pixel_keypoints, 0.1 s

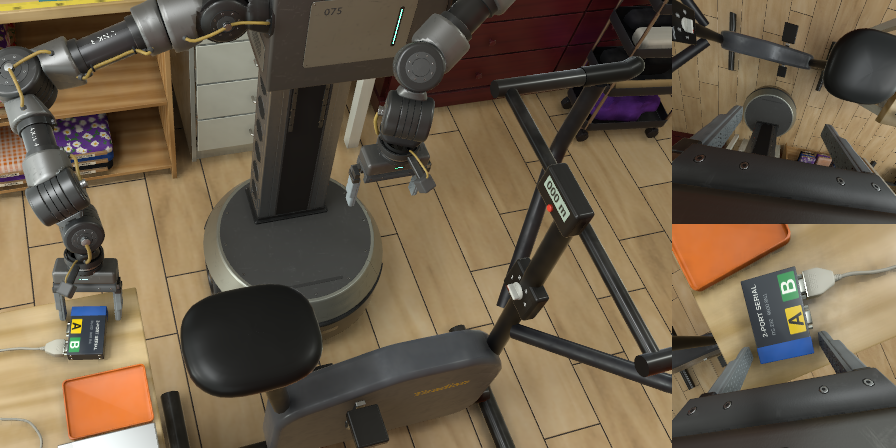R -474 172 1479, -10 80 59, -99 -1 -16, 92. L 84 -56 1372, -14 54 83, -95 17 -27, 110. Camera 1402, 14 -54 -83

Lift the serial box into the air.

R250560500274630498237631502 L559390500
